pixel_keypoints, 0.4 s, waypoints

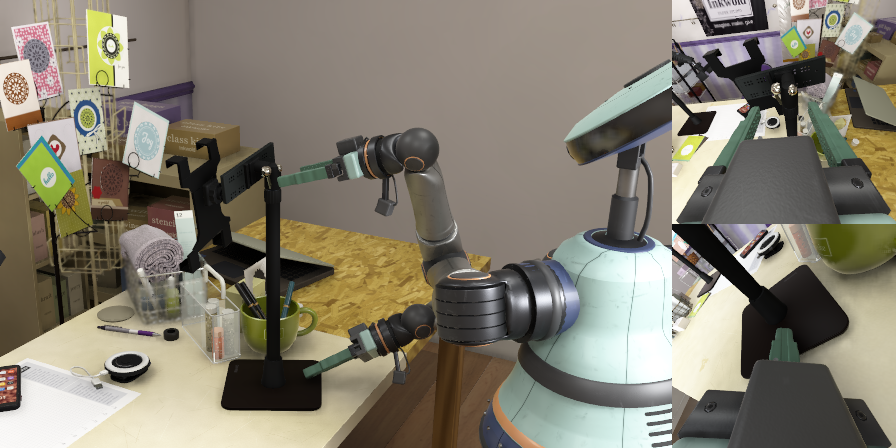R -49 283 1562, -90 43 6, 21 31 93, 0. L -67 -82 1387, -85 15 51, 46 -28 84, 66. Camera 805, 2 -94 -33

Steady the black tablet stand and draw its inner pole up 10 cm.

R530687502473726501476729505 L499415521452426519427443519
